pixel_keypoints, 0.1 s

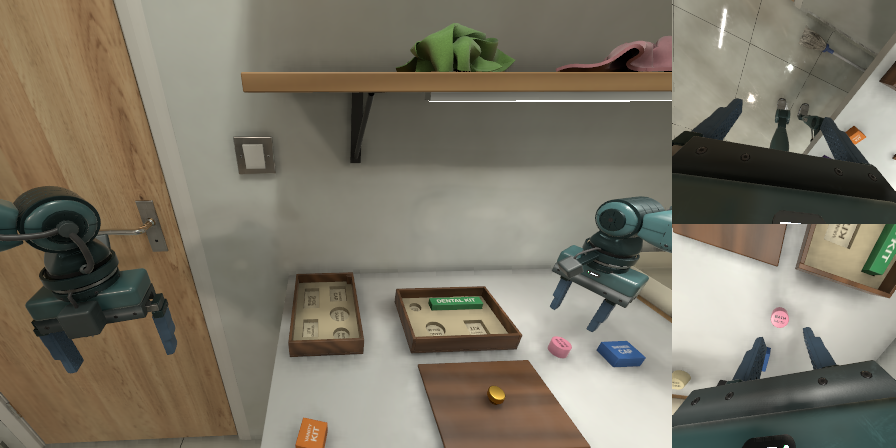R 458 171 552, 0 87 49, -52 -42 74, 52. L -299 180 404, 0 89 45, 97 -11 21, 110. Base. Camera 508, 0 -89 -46

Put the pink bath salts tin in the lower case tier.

R764564506759657505717621505 L255588501 B500500500
